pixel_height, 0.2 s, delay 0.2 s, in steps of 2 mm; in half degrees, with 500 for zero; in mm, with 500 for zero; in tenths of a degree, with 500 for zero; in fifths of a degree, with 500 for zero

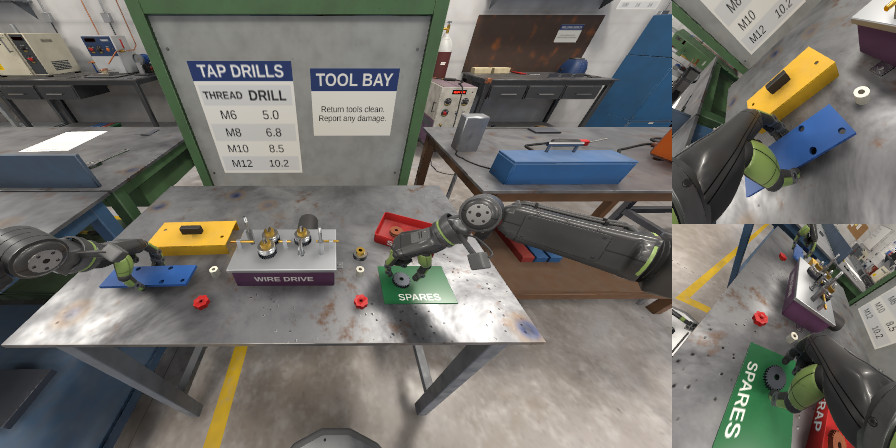R 163 446 340, 0 100 1, -98 0 21, 28, tips 15 17 124, 15 77 125, 6 44 74, -10 40 66, -22 40 59. L -454 449 342, 1 100 1, 2 1 -100, 52, tips 16 -13 124, 23 -80 126, 6 -80 126, -10 -43 56, -22 -41 51. Base. Head 0 40. Camera 1318, 0 64 77, 100 0 0

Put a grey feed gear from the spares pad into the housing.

R401277429500500500490t500506500i500492500m500500500r500500500l500500499 L148273435500500500485t500470493i499514498m500516496r500500500l500500500 B500500500
